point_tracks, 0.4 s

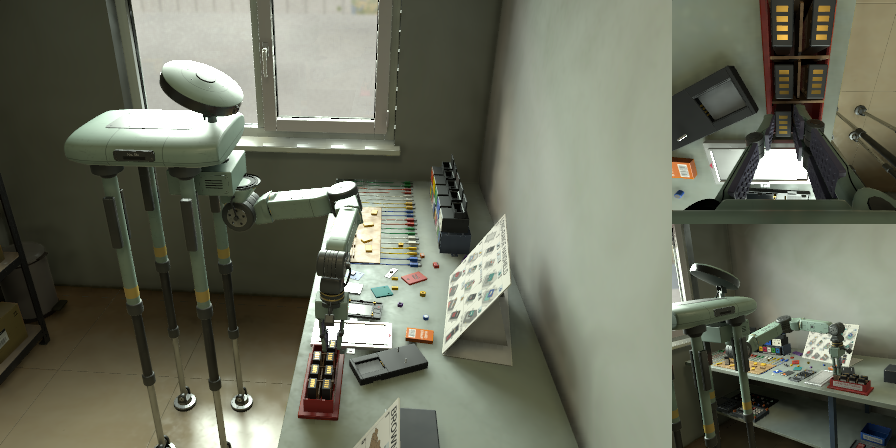R -11 318 1470, -1 89 46, -100 -5 8, 24. Base. Camera 1809, 0 -89 -46
0: (331.1, 304.5, 1.415)
1: (339.1, 341.6, 1.468)
2: (323.0, 340.6, 1.471)
base: (0.000, 0.000, 0.000)

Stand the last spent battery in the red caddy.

0: (332.1, 281.8, 1.431)
1: (341.3, 319.3, 1.484)
2: (322.8, 318.5, 1.487)
